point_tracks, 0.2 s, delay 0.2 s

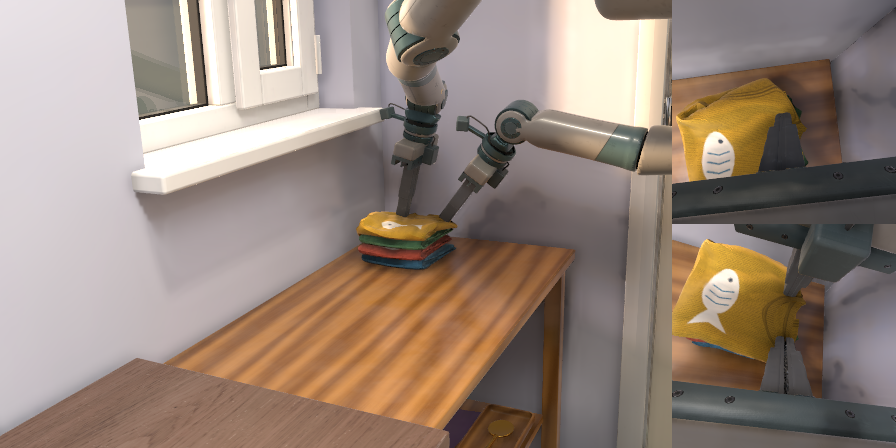R 235 -21 1592, -42 66 62, 47 -42 77, 2. L 145 -30 1642, -14 89 44, 49 -32 81, 0. Base. Camera 1285, -5 -96 -27
0: (477.5, 172.7, 1.517)
1: (445.0, 215.2, 1.583)
2: (448.8, 210.9, 1.600)
10: (412.7, 157.6, 1.589)
11: (404.1, 207.5, 1.650)
12: (400.3, 210.3, 1.634)
base: (0.000, 0.000, 0.000)

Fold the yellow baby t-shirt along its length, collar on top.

0: (477.4, 173.3, 1.517)
1: (445.4, 215.8, 1.584)
2: (448.8, 211.9, 1.599)
10: (411.9, 154.6, 1.585)
11: (404.5, 203.6, 1.651)
12: (398.2, 208.4, 1.625)
